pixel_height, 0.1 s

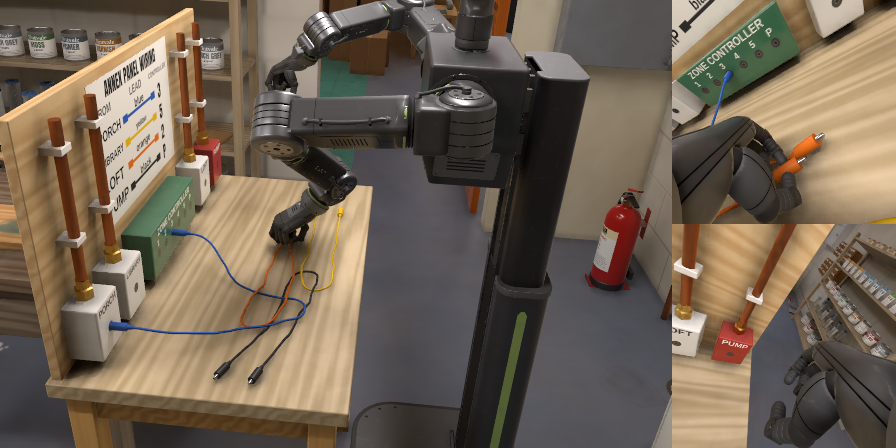R -118 493 1560, -7 99 -10, -81 0 58, 12, tips 14 22 90, 14 57 92, 5 36 62, -8 33 56, -18 33 50. L -79 735 1261, -3 99 12, 97 0 23, 3, tips 15 -27 90, 15 -49 92, 5 -37 56, -8 -34 50, -18 -33 45. Base. Camera 735, 2 47 88, 100 -4 0

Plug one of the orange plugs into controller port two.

R280098243500500500501t500500500i500501500m500500500r500500500l500500500 L287241006500500500497t502484491i503515491m500500499r500499499l500500500 B500500500
